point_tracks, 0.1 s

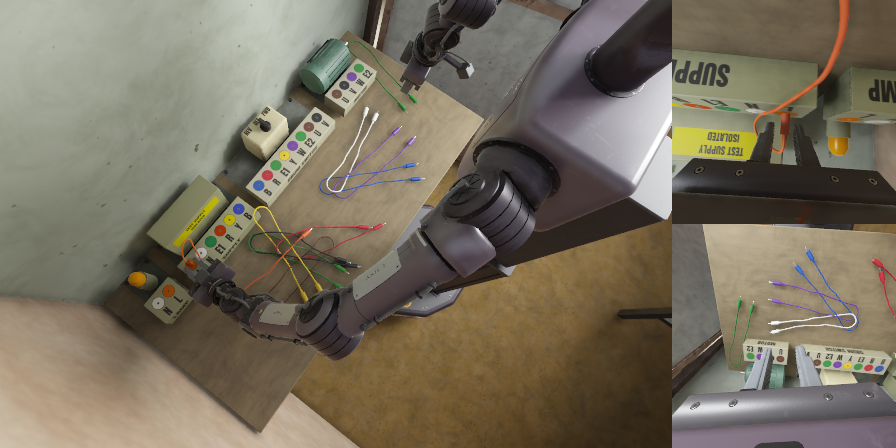R 175 -339 918, -11 13 99, -46 87 -16, 30. L -382 113 1029, -72 -38 58, -59 78 -23, 24. Base. Camera 1939, 5 -25 -97
0: (425.5, 52.7, 0.800)
1: (412.9, 72.7, 0.922)
2: (403.9, 89.6, 0.914)
10: (216.5, 286.5, 0.959)
11: (186.7, 272.0, 1.024)
12: (197.8, 258.7, 1.034)
base: (0.000, 0.000, 0.000)

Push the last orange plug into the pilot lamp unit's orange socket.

0: (425.9, 52.9, 0.799)
1: (413.2, 72.7, 0.922)
2: (404.2, 89.7, 0.914)
10: (223.3, 290.2, 0.933)
11: (194.4, 275.5, 1.004)
12: (205.2, 261.6, 1.011)
